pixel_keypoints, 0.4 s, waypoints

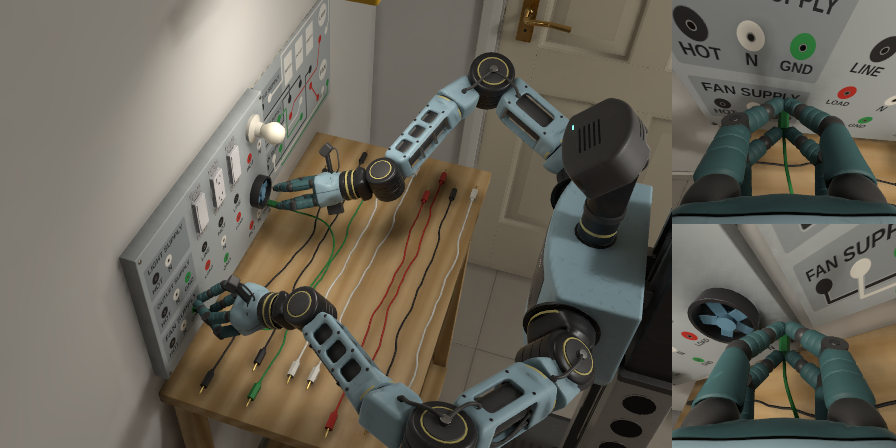R -110 -58 1535, -94 13 32, 29 -23 93, 0, tips 19 -4 132, 19 7 132, -19 9 131, -19 -8 132. L -223 146 1304, -83 2 56, 33 -78 53, 0, tips 19 5 132, 19 -6 132, -19 -9 130, -19 8 131. Base. Camera 1169, 0 -70 -71

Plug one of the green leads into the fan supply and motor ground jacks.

R506445500449459495455454504t500488499i500509499m500508500r500491499 L433631498384613501375638494t500510500i500490499m500492501r500507501 B499500500
